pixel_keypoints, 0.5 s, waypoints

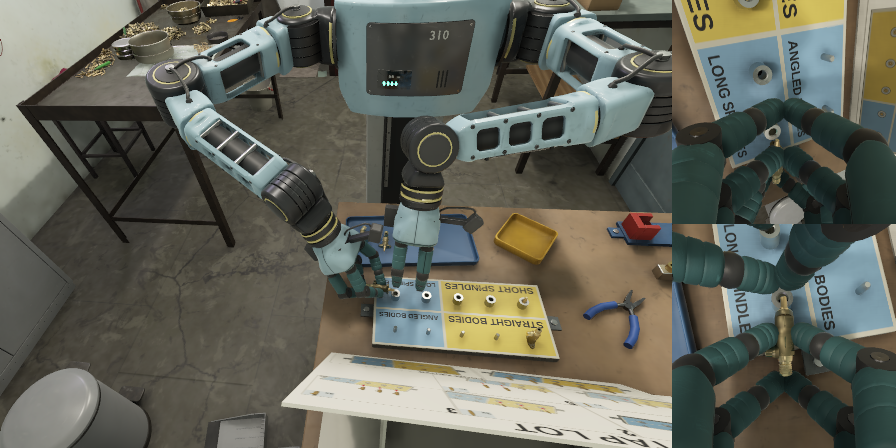R 58 109 623, 55 69 47, -28 68 -68, 5, tips 19 -10 131, 19 11 131, -19 5 130, -19 -5 130. L 118 89 586, -3 90 44, -25 42 -87, 0, tips 19 6 131, 19 -7 131, -19 -6 131, -19 6 131. Base. Camera 567, -6 -67 -74

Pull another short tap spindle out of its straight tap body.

R496523498535586497533600503t500514493i500476487m500480488r500519488 L582483506572589502573575509t500497499i500504498m500504498r500496498 B500500500
